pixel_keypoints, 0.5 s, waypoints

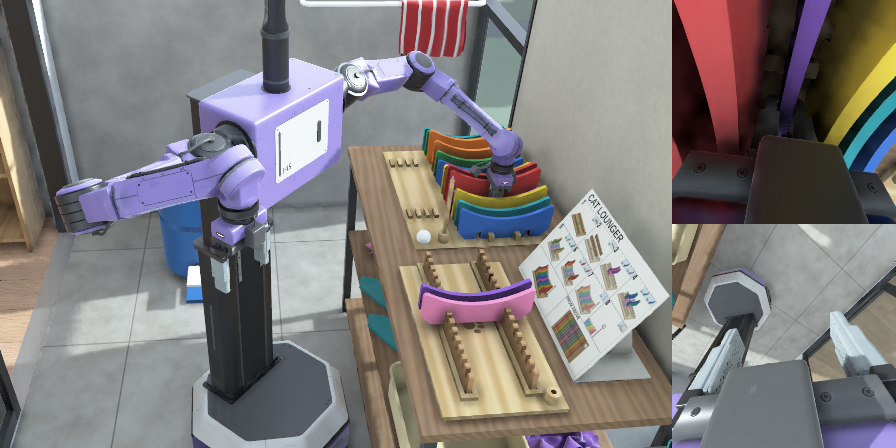R -171 84 1280, -3 81 59, -59 46 -67, 94. L 482 -61 2138, -4 81 59, 12 59 -80, 15. Base. Camera 1244, 4 -81 -59

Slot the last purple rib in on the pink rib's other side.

R403487500 L667387479661442481658435478 B500500500
